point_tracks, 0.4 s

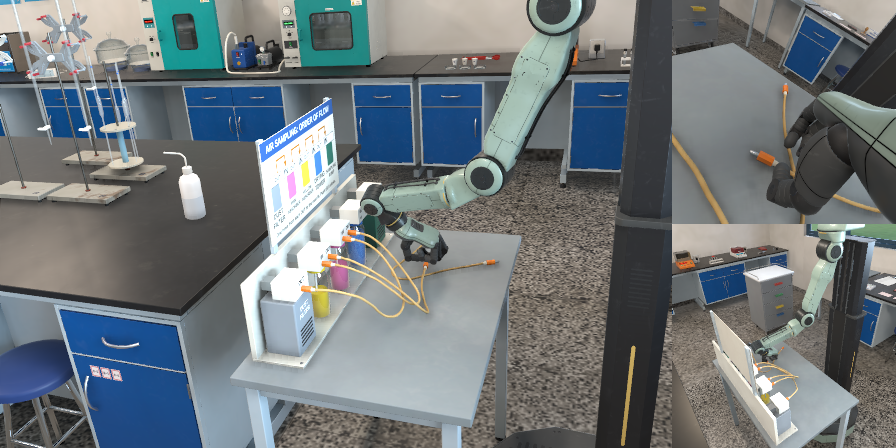R 260 111 1884, 12 82 56, 98 0 -21, 13, tips 22 33 129, 23 79 130, 8 52 89, -13 48 79. Base. Camera 895, -9 -92 -39
0: (422.1, 227.5, 1.817)
1: (418.4, 260.9, 1.888)
2: (429.8, 261.0, 1.881)
3: (0.022, 0.033, 0.129)
4: (0.023, 0.079, 0.130)
5: (0.008, 0.052, 0.089)
6: (-0.013, 0.048, 0.079)
base: (0.000, 0.000, 0.000)

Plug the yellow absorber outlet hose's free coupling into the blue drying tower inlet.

0: (423.9, 233.1, 1.838)
1: (420.0, 265.4, 1.911)
2: (431.4, 265.4, 1.905)
3: (0.022, 0.034, 0.129)
5: (0.008, 0.053, 0.089)
